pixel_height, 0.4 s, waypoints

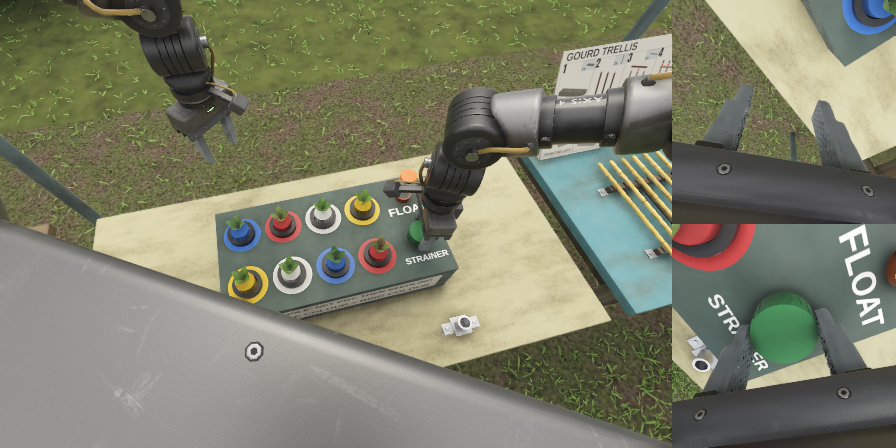R 180 596 312, 0 100 0, -3 0 100, 54. L -233 491 451, 0 100 0, -57 0 -82, 53. Base. Camera 727, 0 87 49, 100 0 0

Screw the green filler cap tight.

R422231131500588500492 L219146236 B500500500
